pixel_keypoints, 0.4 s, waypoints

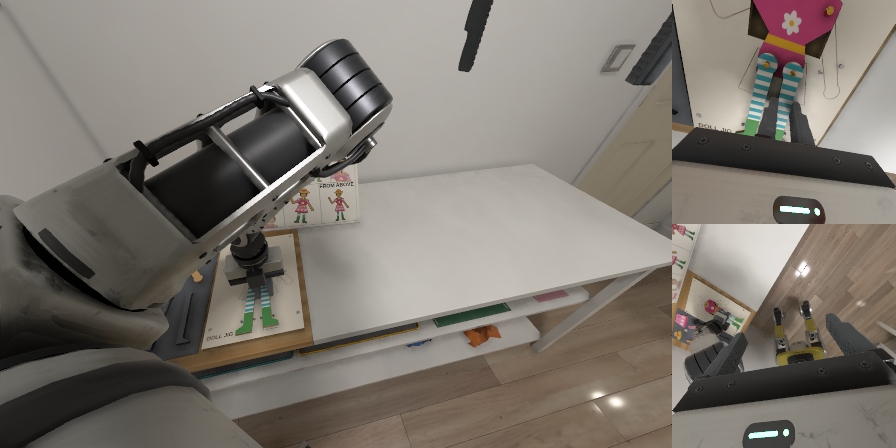R 174 -134 194, 0 76 65, 87 32 -37, 110. L -171 161 570, 0 76 65, 96 -17 21, 17. Base. Head 29 41. Camera 1311, 0 -76 -65

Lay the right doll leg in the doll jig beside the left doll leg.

L418553512435600509422604512 B500500500
